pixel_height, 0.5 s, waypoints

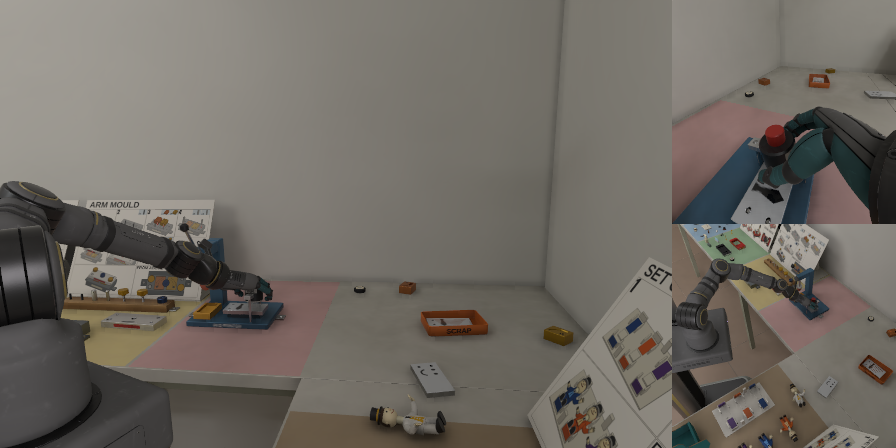R -209 373 1044, 8 71 70, 99 1 -12, 54, tips 13 6 105, 18 73 105, 4 73 106. Base. Camera 443, 0 19 98, 100 2 0

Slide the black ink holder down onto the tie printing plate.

R253289080500500500499t499500500i500499500m500499500 B500500500
